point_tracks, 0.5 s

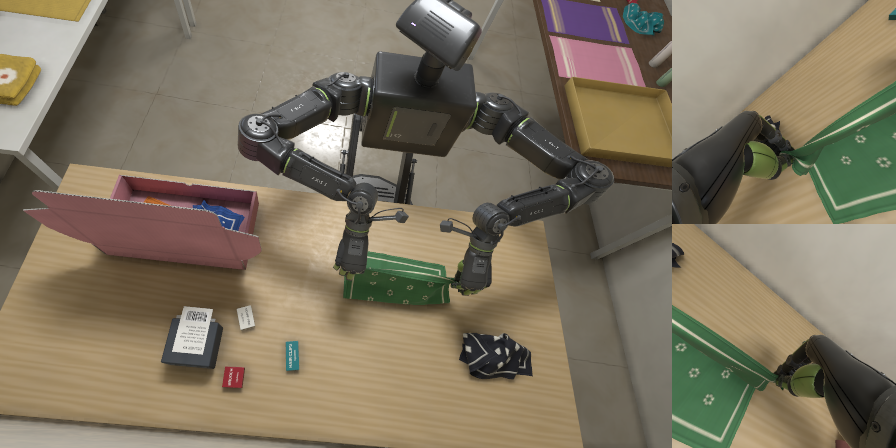R 47 122 996, -11 44 89, -9 89 -45, 0, tips 14 45 125, 22 50 126, 4 52 126, -13 47 122, -28 49 109. L 332 165 1015, -9 43 90, 8 -89 44, 0, tips 14 -41 124, 22 -50 126, 4 -49 126, -13 -47 121, -28 -49 110. Base. Camera 1082, 10 -42 -90
0: (359.9, 251.7, 0.889)
1: (352.7, 264.7, 1.000)
2: (352.1, 271.7, 0.991)
3: (0.014, 0.045, 0.125)
4: (0.022, 0.050, 0.126)
5: (0.004, 0.052, 0.126)
6: (-0.013, 0.047, 0.122)
7: (-0.028, 0.049, 0.109)
10: (474.1, 268.9, 0.907)
11: (455.4, 279.5, 1.019)
12: (455.9, 286.5, 1.010)
13: (0.014, -0.041, 0.124)
14: (0.022, -0.050, 0.126)
15: (0.004, -0.049, 0.126)
16: (-0.013, -0.047, 0.121)
17: (-0.028, -0.049, 0.110)
base: (0.000, 0.000, 0.000)

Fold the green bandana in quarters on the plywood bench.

0: (359.6, 249.4, 0.897)
1: (352.4, 261.9, 1.009)
2: (351.8, 268.9, 1.000)
3: (0.019, 0.078, 0.108)
4: (0.019, 0.030, 0.117)
5: (0.005, 0.041, 0.121)
10: (473.4, 267.0, 0.916)
11: (454.7, 277.3, 1.028)
12: (455.1, 284.3, 1.019)
13: (0.019, -0.072, 0.108)
14: (0.019, -0.032, 0.117)
15: (0.005, -0.038, 0.120)
17: (-0.028, -0.049, 0.109)
